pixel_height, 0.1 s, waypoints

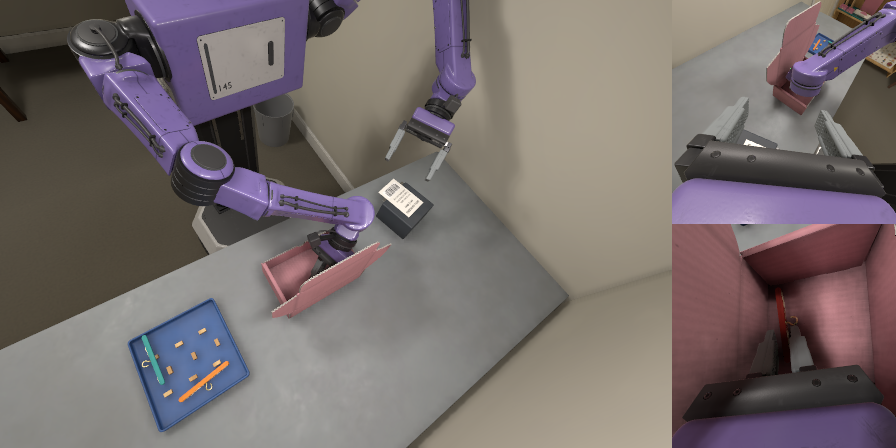R 76 752 240, -33 76 -56, -64 25 72, 20. L 260 523 460, -38 56 -74, -89 0 46, 94. Base. Camera 777, 14 87 48, 99 -16 0

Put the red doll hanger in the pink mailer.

R316282026500499500501 L408165254 B500500501
